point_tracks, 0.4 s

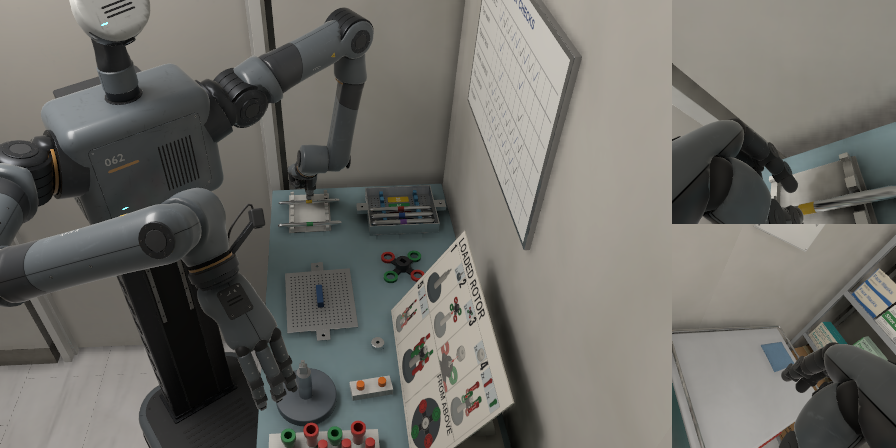R -104 186 843, 2 74 68, 58 54 -61, 96, tips 17 -13 122, 29 106 124, 6 107 125, -18 107 121. L -85 -92 1764, 2 74 67, 42 61 -68, 4, tips 17 -32 123, 25 -61 124, 6 -44 74, -13 -40 66. Base. Camera 1175, -2 -74 -67
0: (249.9, 300.9, 0.762)
1: (239.8, 330.0, 0.879)
2: (282.1, 386.5, 0.808)
3: (0.017, -0.013, 0.122)
4: (0.029, 0.106, 0.124)
5: (0.006, 0.107, 0.125)
6: (-0.018, 0.107, 0.121)
10: (303.4, 157.8, 1.683)
11: (307.4, 193.6, 1.756)
12: (304.2, 188.9, 1.773)
13: (0.017, -0.032, 0.123)
14: (0.025, -0.061, 0.124)
15: (0.006, -0.044, 0.074)
16: (-0.013, -0.040, 0.066)
base: (0.000, 0.000, 0.000)

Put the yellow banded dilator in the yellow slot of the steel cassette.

0: (249.9, 300.9, 0.762)
1: (239.8, 330.1, 0.879)
2: (282.0, 386.5, 0.808)
10: (303.6, 160.7, 1.691)
11: (307.5, 196.2, 1.764)
12: (304.4, 191.6, 1.780)
13: (0.017, -0.032, 0.124)
14: (0.025, -0.060, 0.125)
15: (0.006, -0.044, 0.075)
16: (-0.013, -0.041, 0.067)
